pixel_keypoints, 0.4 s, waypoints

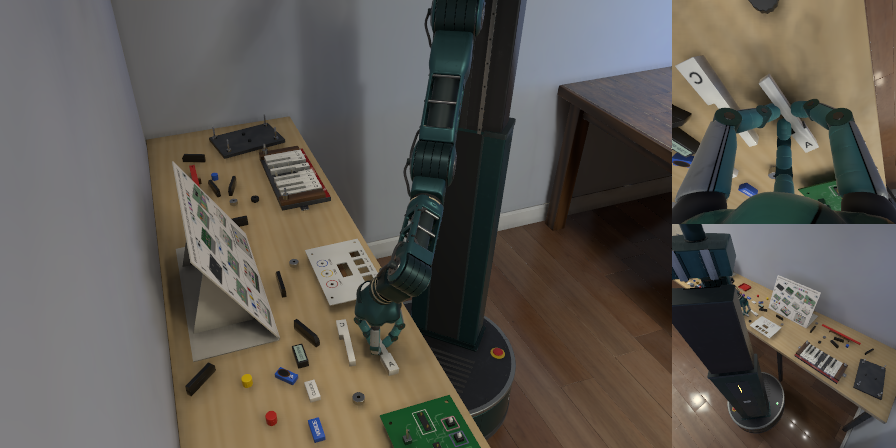R 90 257 1251, 3 82 58, 75 36 -55, 13, tips 0 -14 150, 16 9 152, -11 6 150. Base. Camera 954, -3 -82 -58

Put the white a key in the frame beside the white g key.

R541601488536661486544668491t500506497i487492493m510494494 B500500500
